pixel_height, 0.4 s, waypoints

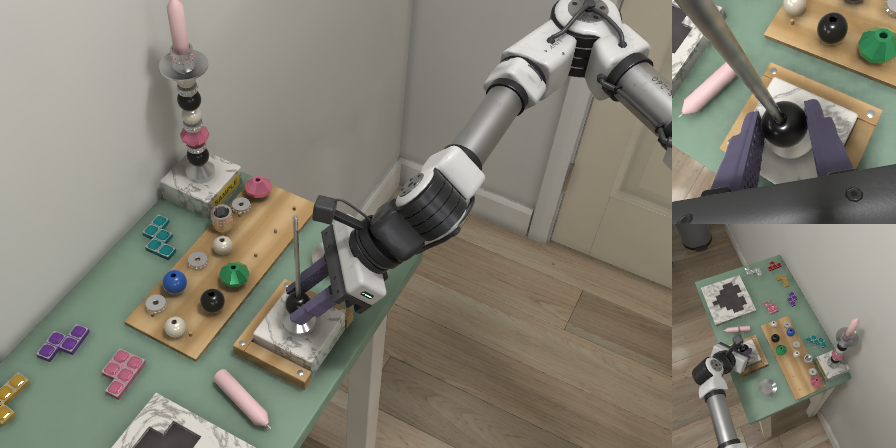R -39 892 652, -70 71 -10, -15 0 99, 32. Camera 977, 1 75 66, 100 -1 0

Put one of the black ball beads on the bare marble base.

R299303081500501499510
